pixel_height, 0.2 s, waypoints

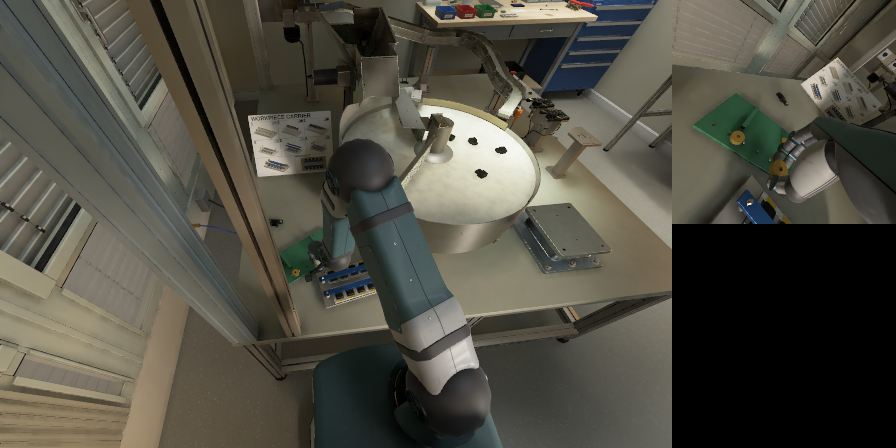R -63 826 477, 0 100 2, -45 -2 89, 18, tips 15 30 124, 24 63 125, 6 64 125. Base. Camera 919, 0 79 62, 100 0 0

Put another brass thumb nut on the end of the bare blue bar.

R325268107500503500485t501510498i499496499m500494498 B500500500
